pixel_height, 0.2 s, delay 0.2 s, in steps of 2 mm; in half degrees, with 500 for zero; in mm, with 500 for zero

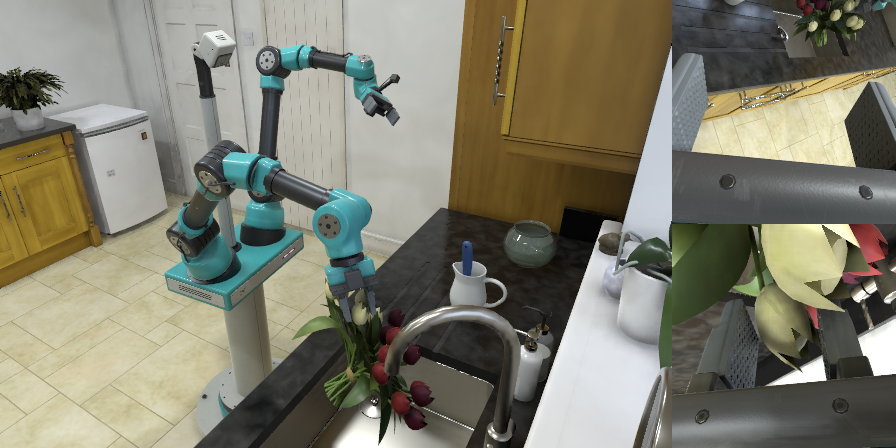R 29 614 806, 20 93 -32, 97 -14 21, 41. L 146 422 1618, 28 29 -92, -76 -51 -39, 94. Camera 1748, -1 46 89, 100 3 0

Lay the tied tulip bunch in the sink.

R366354521509490513490 L383113663
